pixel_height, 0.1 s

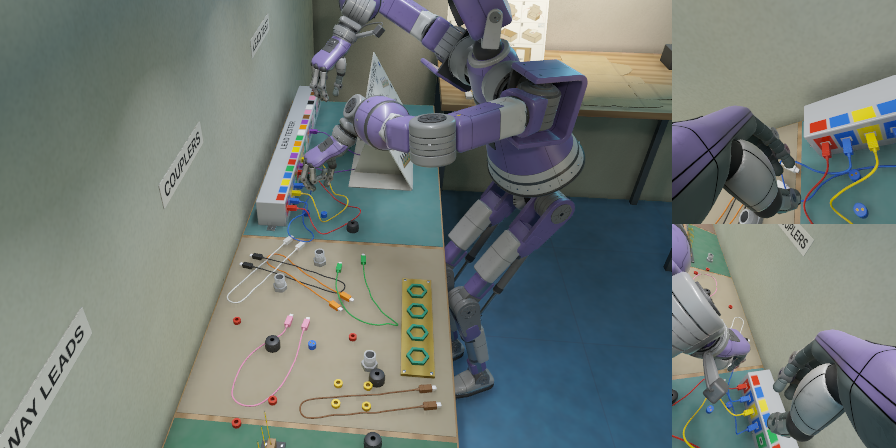R -19 634 1396, -1 100 -1, -77 -1 -63, 23, tips 14 28 125, 24 66 125, 6 66 126, -10 41 66. L -48 823 1259, -2 100 0, 95 2 32, 23, tips 15 -28 124, 24 -65 125, 6 -66 125, -10 -40 66. Base. Camera 966, 0 60 80, 100 1 0

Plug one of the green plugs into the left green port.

R329093331500500500499t500501500i500500501m500500500r500500500 L318183143500500500499t500500500i500500500m501500500r500500500 B510516564
